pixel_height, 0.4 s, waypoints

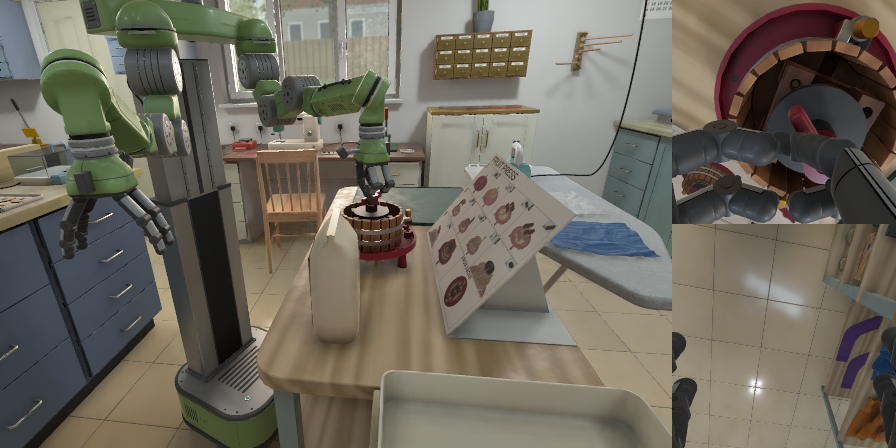R -372 247 562, 0 100 0, 100 0 5, 126, tips 18 -74 147, 18 74 147, -18 74 147, -18 -74 147. L 80 282 886, 0 100 0, -39 0 92, 0, tips -1 -3 146, 18 -11 108, -18 -11 108, -18 11 108. Base. Camera 462, -1 37 93, 100 3 0

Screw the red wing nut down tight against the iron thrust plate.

R119244216500500500500i500500500m500500500 L366197178500494501500t501502500i500500500m500500500r500500500 B500500500
